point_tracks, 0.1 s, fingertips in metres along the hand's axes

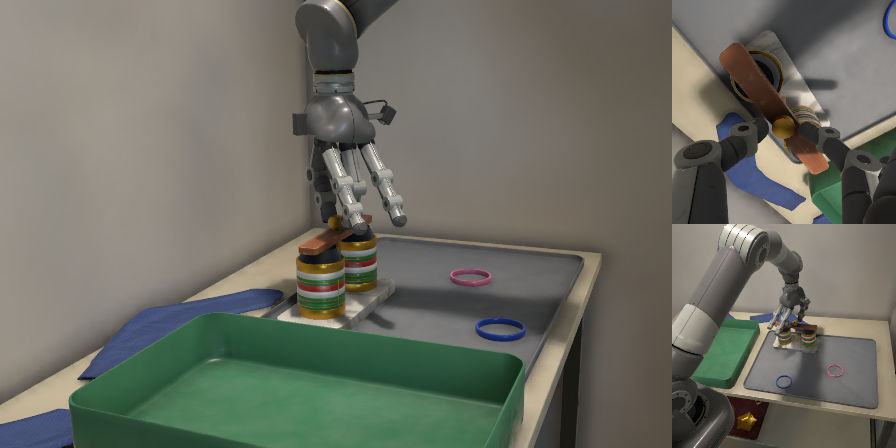R 2 -18 1176, 3 97 25, 46 21 -86, 34, tips 0 -30 176, 30 125 157, 0 27 178, -30 122 159. Camera 433, -2 -97 -25
0: (334.4, 130.7, 1.146)
1: (328.4, 207.4, 1.199)
2: (345.0, 214.6, 1.153)
3 thumb: (0.000, -0.030, 0.176)
4 index: (0.030, 0.125, 0.157)
5 middle: (0.000, 0.027, 0.178)
6 ring: (-0.030, 0.122, 0.159)

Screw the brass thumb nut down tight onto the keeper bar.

0: (334.2, 130.8, 1.146)
1: (328.1, 207.6, 1.199)
2: (345.0, 214.7, 1.153)
4 index: (0.030, 0.124, 0.157)
6 ring: (-0.030, 0.125, 0.157)
